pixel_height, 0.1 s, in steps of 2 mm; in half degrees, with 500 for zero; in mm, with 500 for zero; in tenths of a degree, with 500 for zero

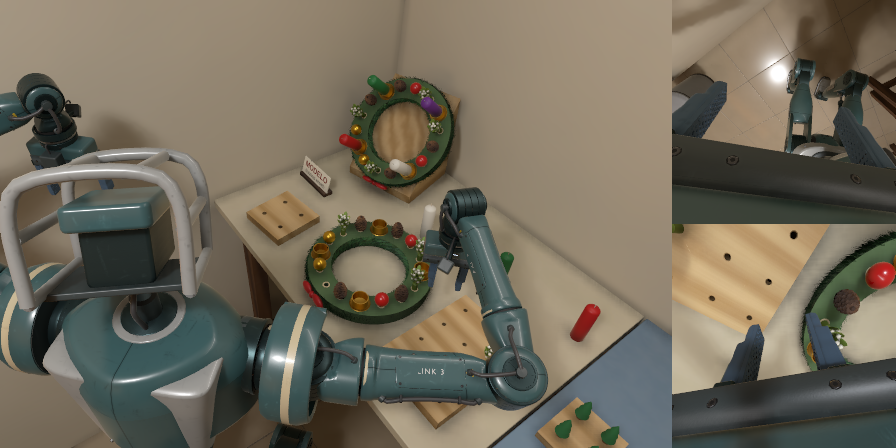R 242 785 666, 0 100 -1, -98 0 18, 44. L -488 632 756, 0 100 0, 98 0 -19, 110. Base. Camera 1716, 1 68 73, 100 -2 0

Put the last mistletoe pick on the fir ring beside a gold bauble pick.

R461298465500493500504 L081191542
